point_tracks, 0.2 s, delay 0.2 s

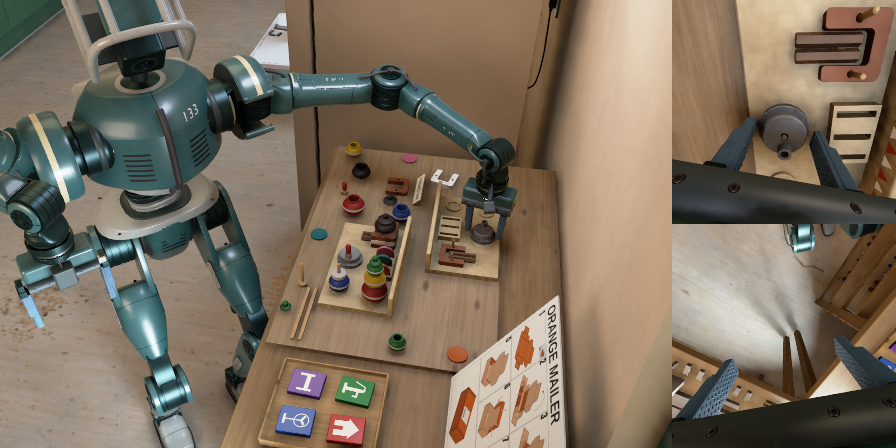R -434 133 1132, 2 76 65, 85 -36 39, 110. L 342 11 1575, 2 75 66, -90 -28 34, 62. Base. Camera 1088, -2 -76 -65
0: (53.2, 249.9, 1.054)
1: (34.1, 319.1, 1.106)
2: (112.2, 287.6, 1.157)
10: (489.8, 187.2, 1.496)
11: (465.9, 222.9, 1.589)
12: (500.2, 232.9, 1.561)
base: (0.000, 0.000, 0.000)

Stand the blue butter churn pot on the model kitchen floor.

10: (485.2, 172.9, 1.478)
11: (460.9, 210.5, 1.570)
12: (496.2, 219.2, 1.545)
